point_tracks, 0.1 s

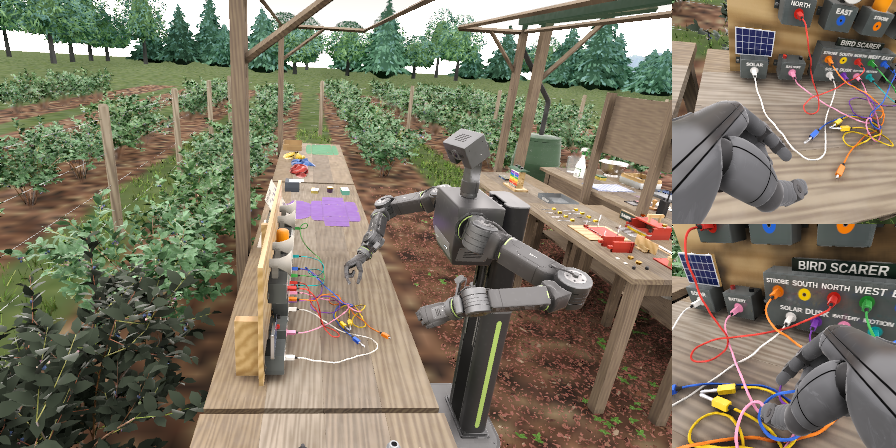R 70 227 1723, 3 93 -36, -99 -1 -13, 11, tips 13 22 104, 13 56 105, 6 36 63, -8 34 56, -18 33 50. L 277 279 1342, -3 35 94, 98 -17 10, 11, tips 13 -22 104, 13 -56 105, 5 -36 62, -8 -33 55, -18 -33 50. Base. Camera 1739, 5 -93 -35
0: (351.1, 251.3, 1.766)
1: (356.5, 280.4, 1.725)
2: (348.7, 280.4, 1.721)
3: (0.013, 0.022, 0.104)
4: (0.013, 0.056, 0.105)
5: (0.006, 0.036, 0.063)
6: (-0.008, 0.034, 0.056)
7: (-0.018, 0.033, 0.050)
10: (434.4, 307.0, 1.229)
11: (429.8, 312.6, 1.343)
12: (420.0, 314.5, 1.340)
13: (0.013, -0.022, 0.104)
14: (0.013, -0.056, 0.105)
15: (0.005, -0.036, 0.062)
16: (-0.008, -0.033, 0.055)
17: (-0.018, -0.033, 0.050)
base: (0.000, 0.000, 0.000)

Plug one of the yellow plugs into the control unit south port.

0: (350.9, 251.3, 1.767)
1: (356.3, 280.3, 1.726)
2: (348.5, 280.3, 1.722)
4: (0.013, 0.057, 0.105)
7: (-0.017, 0.033, 0.050)
10: (433.9, 306.5, 1.231)
11: (429.5, 312.3, 1.344)
12: (419.6, 314.3, 1.341)
14: (0.013, -0.057, 0.105)
17: (-0.017, -0.033, 0.050)
base: (0.000, 0.025, 0.000)
